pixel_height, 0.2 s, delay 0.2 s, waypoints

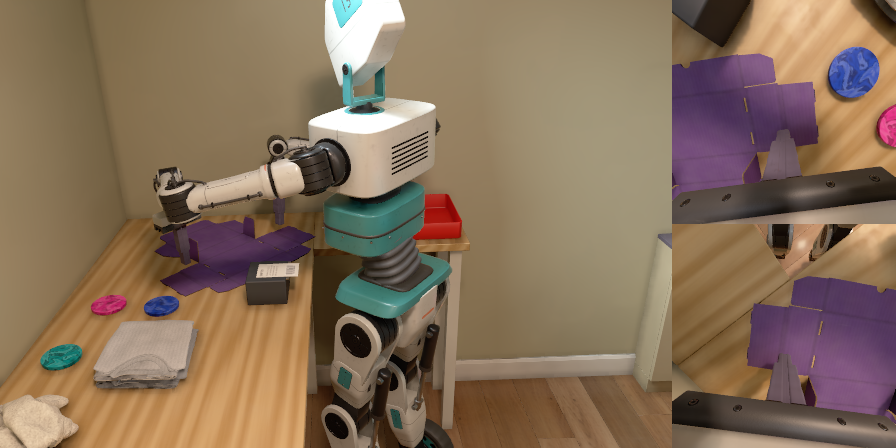R -219 812 1855, -4 100 -3, -69 -5 -72, 0. L -476 812 1588, 2 100 4, -69 4 -72, 0. Base. Camera 873, -1 41 91, 100 4 0

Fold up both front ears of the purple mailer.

R301230043502500496501 L200276043497501502500 B500500500
